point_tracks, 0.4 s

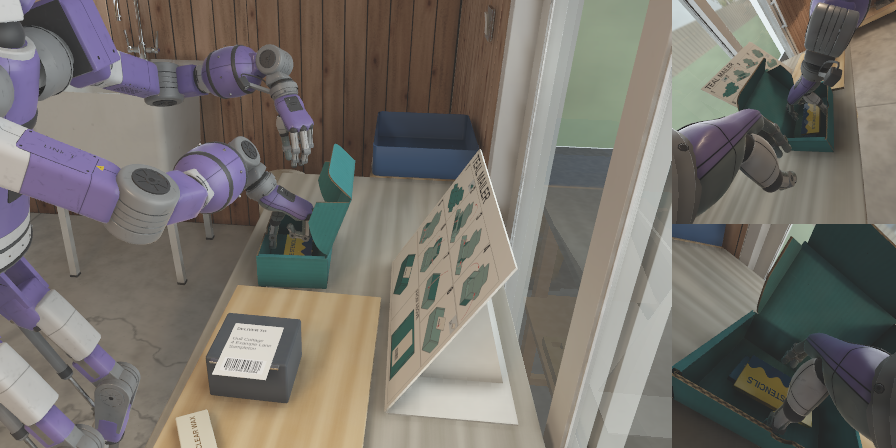R -82 40 1221, 3 88 46, 100 1 -7, 87, tips 15 -4 125, 24 97 125, 6 100 125, -10 40 66. L -99 -152 1331, 0 88 47, -52 -40 75, 29, tips 15 -25 124, 24 -69 125, 6 -69 125, -10 -40 66. Base. Camera 646, 1 -88 -47
0: (292.6, 190.2, 1.166)
1: (270.8, 242.0, 1.225)
2: (321.5, 242.4, 1.218)
3: (0.015, -0.004, 0.125)
4: (0.024, 0.097, 0.125)
5: (0.006, 0.100, 0.125)
6: (-0.010, 0.040, 0.066)
10: (290.1, 105.7, 1.275)
11: (287.0, 153.6, 1.350)
12: (296.8, 160.2, 1.313)
13: (0.015, -0.025, 0.124)
14: (0.024, -0.069, 0.125)
15: (0.006, -0.069, 0.125)
16: (-0.010, -0.040, 0.066)
base: (0.000, 0.000, 0.000)

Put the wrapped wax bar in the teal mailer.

0: (290.9, 163.4, 1.138)
1: (268.7, 217.7, 1.198)
2: (320.4, 217.9, 1.191)
5: (0.006, 0.099, 0.125)
10: (290.1, 105.7, 1.275)
11: (286.9, 153.5, 1.350)
12: (296.9, 160.3, 1.313)
13: (0.015, -0.026, 0.124)
15: (0.006, -0.070, 0.125)
16: (-0.010, -0.040, 0.065)
